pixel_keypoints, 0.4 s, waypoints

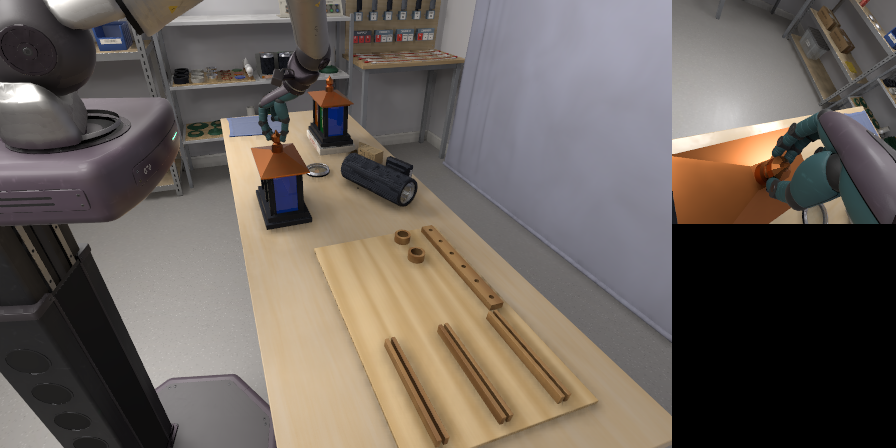R -156 -231 963, 0 83 56, -87 -28 41, 23, tips 15 27 125, 24 65 126, 6 65 126, -10 40 66, -21 39 60. Base. Camera 578, 1 -83 -56

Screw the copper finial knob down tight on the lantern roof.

R435296501441369499438363503t501514496i499494498m500495498r500500498l501500497 B499500500
